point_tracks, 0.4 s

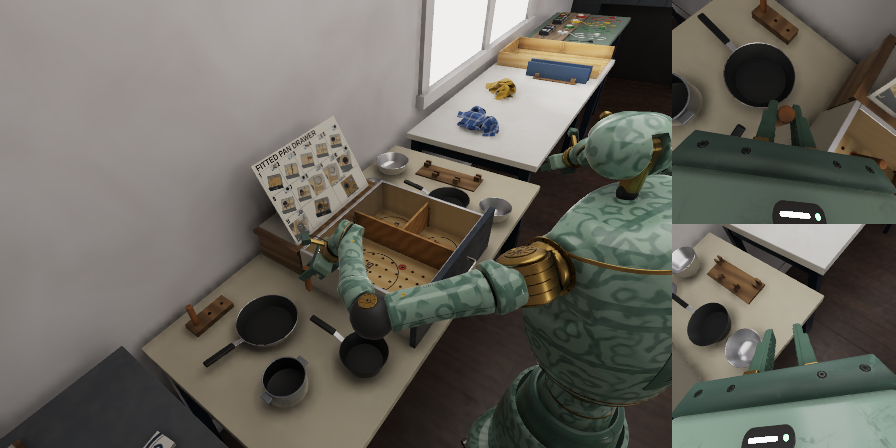R 751 -201 1453, -8 8 99, 98 -18 9, 26. L -90 144 1201, -59 53 61, 20 -63 75, 19. Base. Camera 1768, -8 -77 -63
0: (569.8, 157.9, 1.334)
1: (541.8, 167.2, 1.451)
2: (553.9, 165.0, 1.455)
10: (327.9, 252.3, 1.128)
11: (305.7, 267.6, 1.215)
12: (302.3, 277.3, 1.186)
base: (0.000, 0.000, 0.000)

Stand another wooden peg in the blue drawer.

0: (569.7, 157.9, 1.333)
1: (541.8, 167.2, 1.451)
2: (553.9, 165.0, 1.455)
10: (350.0, 229.2, 1.089)
11: (325.3, 247.7, 1.173)
12: (323.4, 252.5, 1.158)
